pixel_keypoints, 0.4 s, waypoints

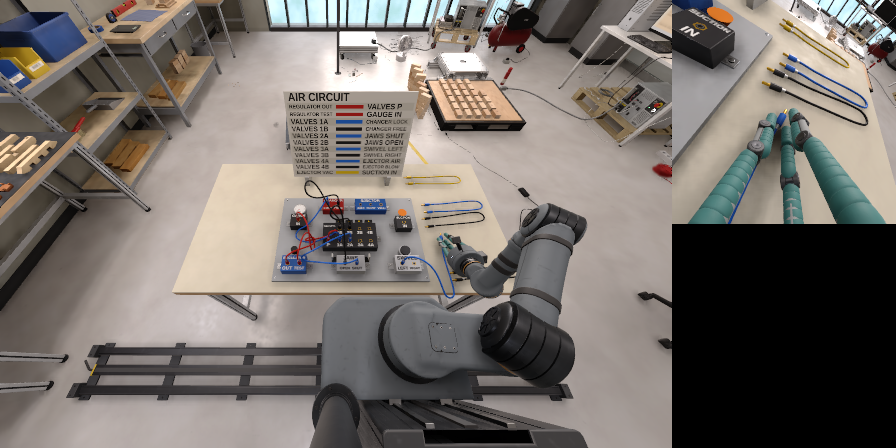R 457 65 944, 2 -39 92, 33 -87 -37, 23. Base. Head 0 57. Camera 841, 0 -54 -84

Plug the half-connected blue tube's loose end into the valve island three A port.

R619543502605525498607519507 B500500500
